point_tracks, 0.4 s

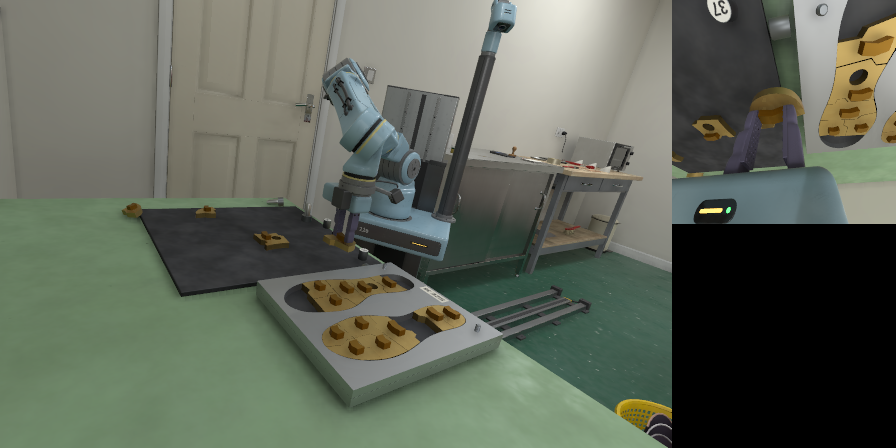R 23 22 750, -17 94 31, 59 35 -73, 26. Camera 336, 17 -94 -31
0: (358.3, 174.3, 0.713)
1: (339.7, 230.1, 0.767)
2: (354.0, 238.7, 0.734)

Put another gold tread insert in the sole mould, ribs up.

0: (407.3, 192.2, 0.685)
1: (389.4, 251.5, 0.729)
2: (396.7, 255.8, 0.715)
